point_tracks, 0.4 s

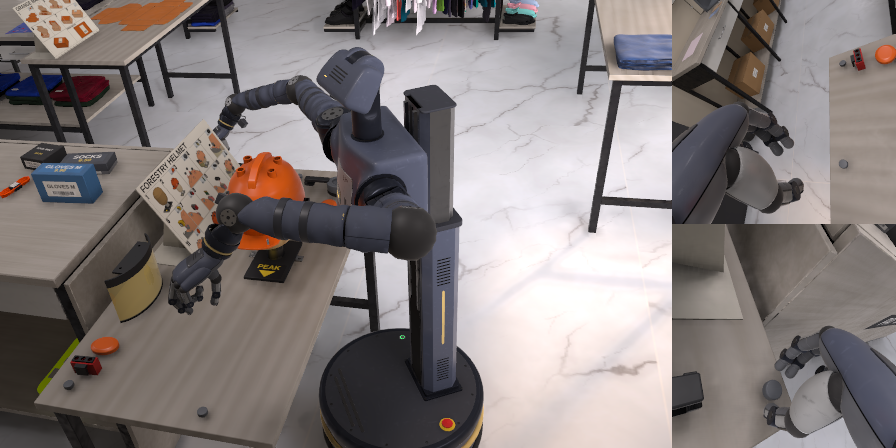R -420 -215 2318, 6 82 57, -87 33 -38, 38, tips 15 21 124, 24 73 125, 6 73 125, -10 40 66, -21 39 60. L -265 154 1275, 9 82 57, 97 -21 15, 34, tips 15 -22 124, 23 -71 125, 6 -71 126, -10 -41 66, -22 -39 59. Base. Camera 1163, -9 -81 -58
0: (211.5, 132.6, 2.249)
1: (224.7, 160.4, 2.329)
2: (209.6, 165.2, 2.307)
3: (0.015, 0.021, 0.124)
4: (0.024, 0.073, 0.125)
5: (0.006, 0.073, 0.125)
6: (-0.010, 0.040, 0.066)
7: (-0.021, 0.039, 0.060)
10: (186.2, 253.1, 1.207)
11: (213.5, 298.3, 1.279)
12: (185.9, 304.7, 1.271)
13: (0.015, -0.022, 0.124)
14: (0.023, -0.071, 0.125)
15: (0.006, -0.071, 0.126)
16: (-0.010, -0.041, 0.066)
17: (-0.022, -0.039, 0.059)
base: (0.000, 0.000, 0.000)

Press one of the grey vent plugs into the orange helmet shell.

0: (212.1, 135.5, 2.256)
1: (225.1, 163.2, 2.335)
2: (210.4, 167.8, 2.314)
3: (0.015, 0.022, 0.124)
4: (0.024, 0.071, 0.125)
5: (0.006, 0.071, 0.125)
6: (-0.009, 0.040, 0.066)
10: (186.3, 253.1, 1.206)
11: (213.5, 298.3, 1.279)
12: (186.0, 304.7, 1.271)
13: (0.014, -0.021, 0.124)
16: (-0.010, -0.041, 0.065)
17: (-0.021, -0.039, 0.059)
base: (0.000, 0.000, 0.001)
